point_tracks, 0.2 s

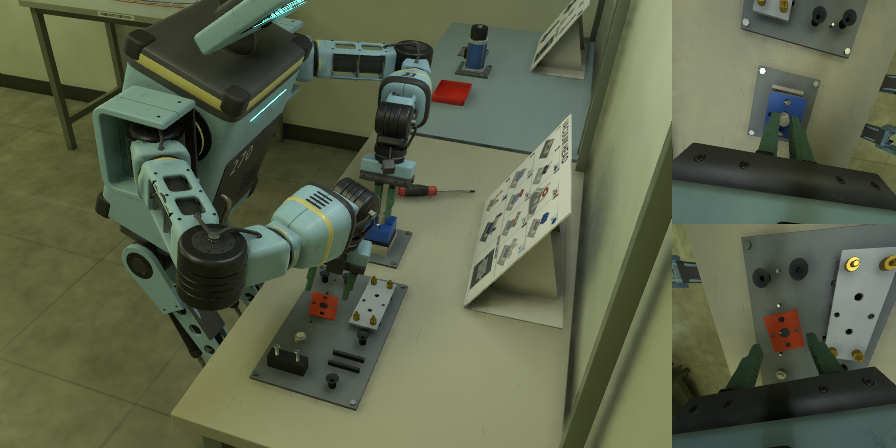R -16 125 1210, -22 78 59, 97 26 2, 62. L 103 -28 1378, -9 91 41, -94 -21 27, 14. Base. Camera 856, 1 -82 -57
0: (341.0, 240.1, 1.139)
1: (306.6, 281.6, 1.209)
2: (347.2, 292.5, 1.210)
10: (388.2, 159.0, 1.329)
11: (374.2, 208.9, 1.382)
12: (389.0, 212.1, 1.373)
base: (0.000, 0.000, 0.000)

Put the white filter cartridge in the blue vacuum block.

0: (340.9, 240.3, 1.139)
1: (306.5, 281.7, 1.209)
2: (347.1, 292.6, 1.210)
10: (388.1, 161.1, 1.332)
11: (377.2, 211.4, 1.383)
12: (385.8, 213.3, 1.378)
